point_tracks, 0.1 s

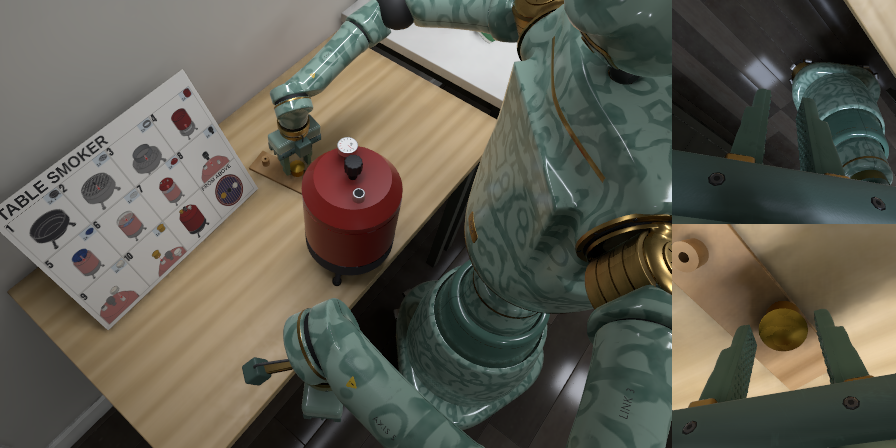R -93 -143 1219, -1 51 86, 82 -49 31, 47. L -11 233 722, 0 52 85, 10 -85 52, 22. Base. Camera 1812, 1 -51 -86
0: (293.1, 129.1, 1.116)
1: (284.0, 169.4, 1.209)
2: (307.7, 156.6, 1.229)
10: (325.4, 364.0, 0.619)
11: (328.4, 373.6, 0.733)
12: (325.3, 404.0, 0.711)
base: (0.000, 0.000, 0.000)

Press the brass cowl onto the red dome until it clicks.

0: (293.3, 131.7, 1.123)
1: (284.1, 171.6, 1.216)
2: (307.7, 158.9, 1.236)
10: (325.4, 364.2, 0.619)
11: (328.4, 373.7, 0.733)
12: (325.3, 404.1, 0.711)
